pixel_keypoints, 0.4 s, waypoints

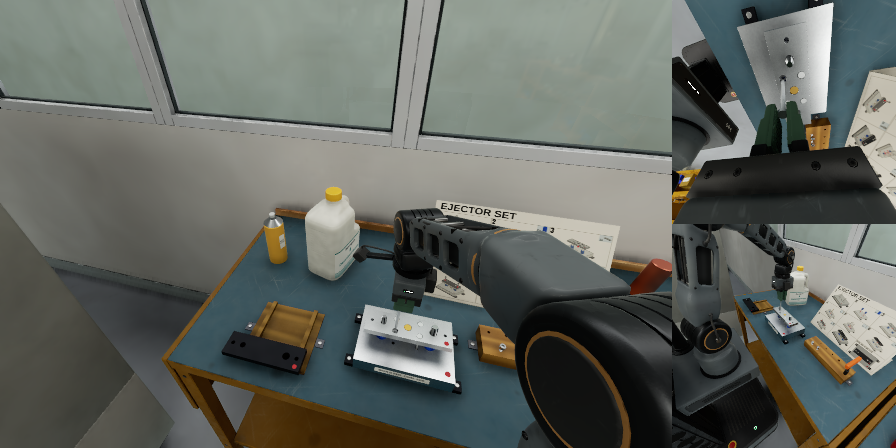R 140 161 608, 0 81 59, 26 -57 78, 11. Base. Camera 687, 0 -81 -59

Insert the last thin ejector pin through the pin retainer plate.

R574553505566623508566610500 B500500500
